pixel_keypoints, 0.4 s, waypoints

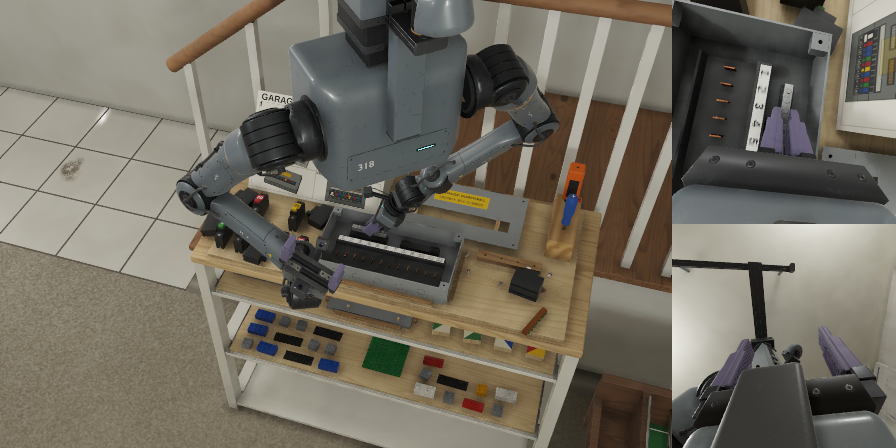R -41 62 1412, 13 -39 -91, 86 51 -10, 94. L 96 12 2157, -48 47 74, 33 -69 65, 11. Base. Camera 1625, -3 -69 -72

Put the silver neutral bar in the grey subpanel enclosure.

L551478496533502498531510502 B500500500
